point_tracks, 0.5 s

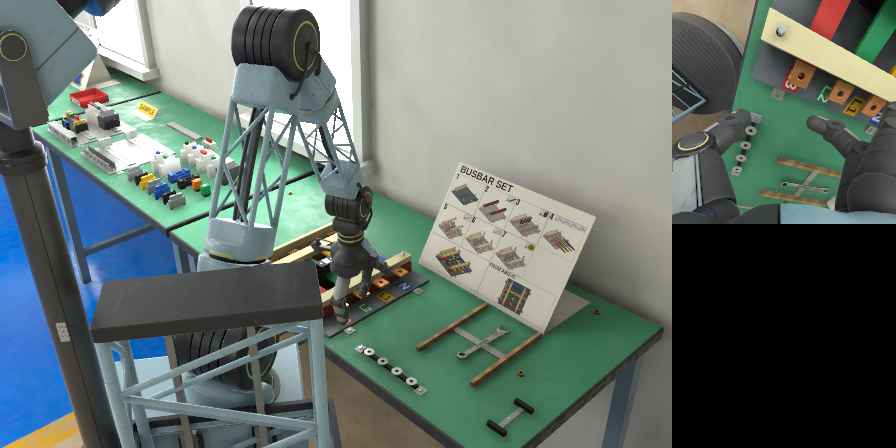R 44 184 1654, 6 84 53, 49 -49 72, 75, tips 0 -58 176, 30 124 157, 0 41 171, -30 125 157. Base. Camera 1066, -4 -87 -49
0: (351.3, 259.2, 1.590)
1: (344.1, 312.3, 1.619)
2: (362.8, 289.4, 1.688)
3: (0.000, -0.058, 0.176)
4: (0.030, 0.124, 0.157)
5: (0.000, 0.041, 0.171)
6: (-0.030, 0.125, 0.157)
base: (0.000, 0.000, 0.000)

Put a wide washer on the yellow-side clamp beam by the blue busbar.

0: (362.5, 294.6, 1.541)
1: (355.4, 342.6, 1.587)
2: (374.6, 330.2, 1.619)
3: (0.000, -0.038, 0.161)
5: (0.000, 0.025, 0.160)
6: (-0.030, 0.124, 0.157)
base: (0.000, 0.000, -0.001)
